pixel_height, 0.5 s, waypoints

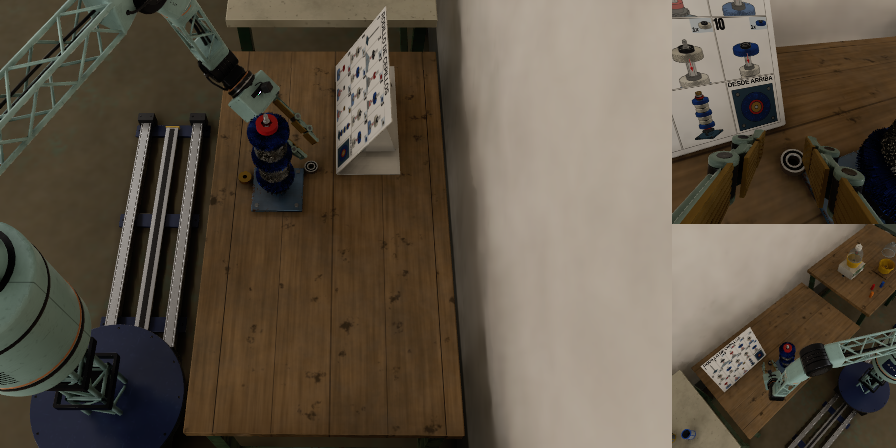R -111 1634 1140, 69 60 -41, -51 0 -86, 50. Base. Camera 1712, -1 88 47, 100 1 0

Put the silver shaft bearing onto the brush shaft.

R309161030500499500500 B500500500
